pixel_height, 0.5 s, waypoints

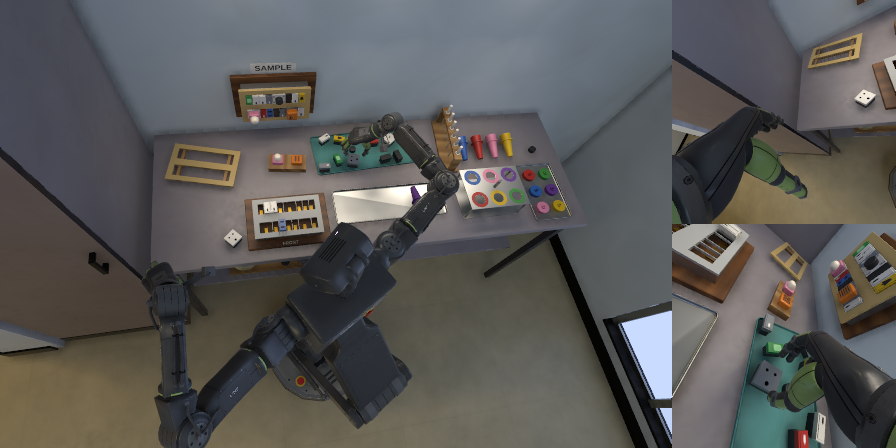R 223 1297 931, 1 100 1, -99 1 10, 56, tips 15 11 124, 24 82 125, 6 82 125, -10 40 66, -22 39 60. L -317 1071 301, 0 100 0, 63 0 -77, 96, tips 15 12 123, 21 -106 124, 4 -106 125, -13 -107 122, -28 -104 102. Base. Camera 1377, 10 90 42, 99 -11 0

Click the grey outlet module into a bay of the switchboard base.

R353156045500500501501t500500500i500500500m500500500r500500499l500500500 L174284306 B500500500
